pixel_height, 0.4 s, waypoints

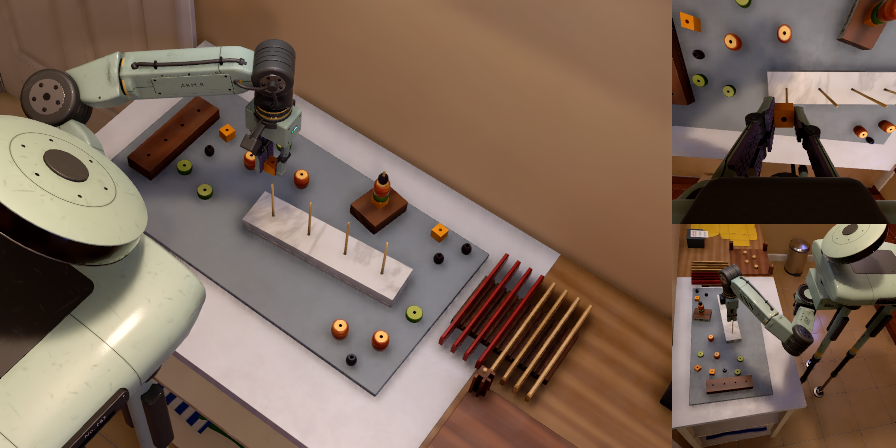R -31 1453 1126, 0 100 0, 86 0 -51, 23. Base. Camera 1649, 5 82 56, 100 -6 0

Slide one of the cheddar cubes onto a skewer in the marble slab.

R272191120500500499497 B500500500
